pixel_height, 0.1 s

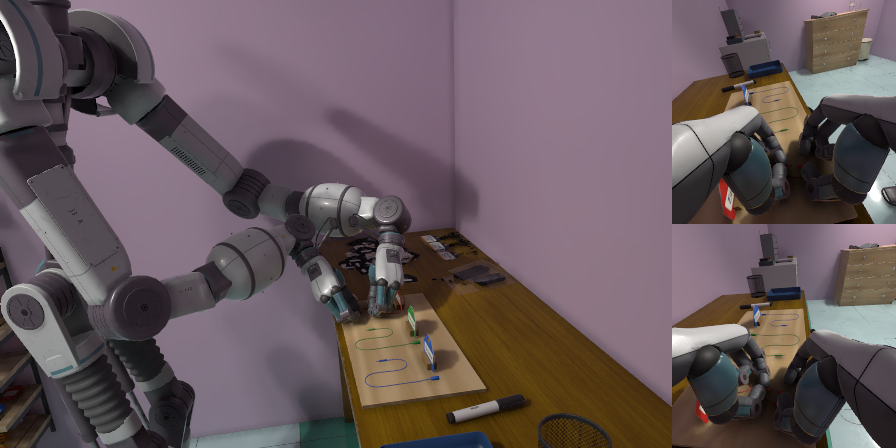R 6 527 1006, 58 81 -1, -7 3 -100, 6, tips 24 39 133, 26 77 135, 9 54 93. L 43 528 1008, -36 93 -7, -21 -1 98, 0, tips 21 -49 132, 28 -65 136, 9 -56 79. Base. Camera 535, -2 28 96, 100 8 0

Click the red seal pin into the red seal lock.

R356315005500500500494t500505500i501496500m500500500 L372314004500500500500t507480488i505521485m500501500 B500500500
